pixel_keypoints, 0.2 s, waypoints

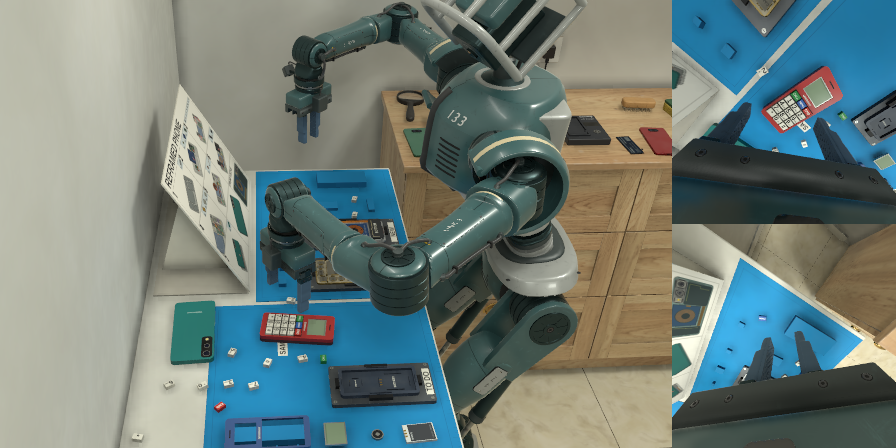R -65 -212 1877, -3 82 58, 65 -42 63, 30. L -91 125 1478, -3 82 58, 61 47 -63, 88. Base. Camera 1032, 3 -82 -57

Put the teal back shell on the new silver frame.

R472296500465371500479360500 L420528488445623497399590481 B500500500
